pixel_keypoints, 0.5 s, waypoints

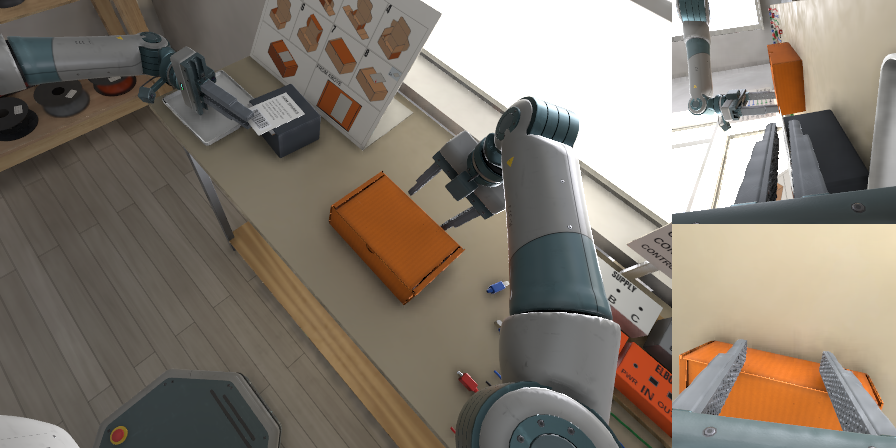R 184 -33 643, -22 30 93, 61 78 -11, 80. L -187 -221 689, 82 57 -11, -17 41 90, 12. Base. Camera 601, 9 -46 -88

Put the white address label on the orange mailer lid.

R629434500 L367297500412347492411337508 B500500500
